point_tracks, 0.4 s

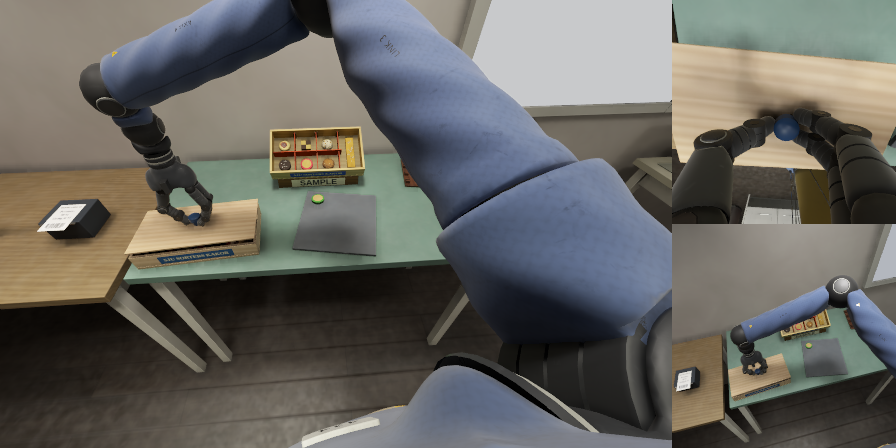R -407 -19 759, 4 72 69, 98 -15 10, 20, tips 0 -22 176, 15 21 178, -15 21 178. Base. Camera 632, 0 -69 -72
0: (173.1, 181.6, 0.676)
1: (185.1, 217.5, 0.757)
2: (199.7, 215.5, 0.761)
3: (0.000, -0.022, 0.176)
4: (0.015, 0.021, 0.178)
5: (-0.015, 0.021, 0.178)
base: (0.000, 0.000, 0.000)

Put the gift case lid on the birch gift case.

0: (172.8, 184.0, 0.683)
1: (187.4, 218.5, 0.766)
2: (196.4, 217.2, 0.768)
3: (0.000, 0.002, 0.165)
4: (0.015, 0.002, 0.171)
5: (-0.015, 0.002, 0.171)
